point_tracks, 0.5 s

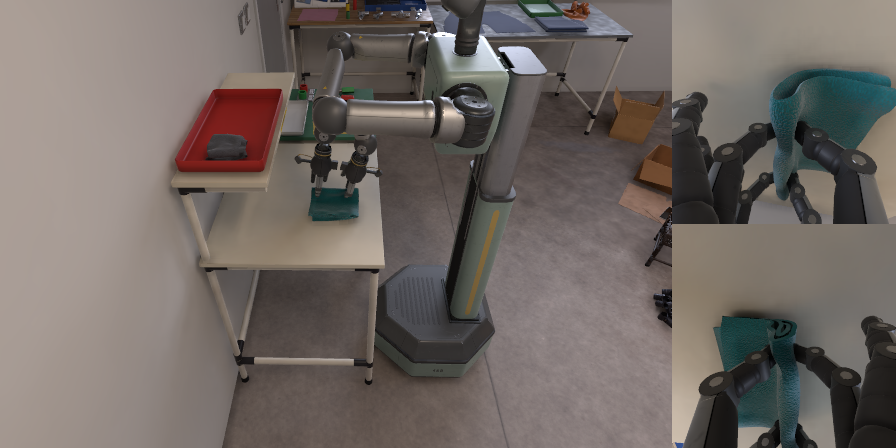R -67 -122 1599, -13 80 58, 1 -59 81, 4, tips 0 -12 144, 23 78 145, 0 10 146, -23 89 140. L 42 -121 1597, -24 60 76, -8 77 -64, 4, tips 0 16 143, 23 -78 145, 0 -6 146, -23 -84 143. Base. Camera 1039, -2 -74 -67
0: (320.7, 161.3, 1.529)
1: (316.8, 191.8, 1.589)
2: (317.1, 188.3, 1.609)
3: (0.000, -0.012, 0.144)
4: (0.023, 0.078, 0.145)
5: (0.000, 0.010, 0.146)
6: (-0.023, 0.089, 0.140)
10: (355.2, 167.2, 1.506)
11: (346.1, 192.4, 1.590)
12: (346.5, 187.7, 1.605)
13: (0.000, 0.016, 0.143)
14: (0.023, -0.078, 0.145)
15: (0.000, -0.006, 0.146)
16: (-0.023, -0.084, 0.143)
base: (0.000, 0.000, 0.000)

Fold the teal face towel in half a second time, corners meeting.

0: (320.8, 164.9, 1.550)
1: (317.3, 191.0, 1.631)
2: (317.7, 187.3, 1.645)
3: (0.000, 0.012, 0.132)
5: (0.000, -0.025, 0.124)
10: (355.0, 172.1, 1.533)
11: (346.2, 191.6, 1.632)
12: (346.8, 187.2, 1.642)
13: (0.000, -0.006, 0.133)
15: (0.000, 0.029, 0.122)
16: (-0.023, -0.088, 0.140)
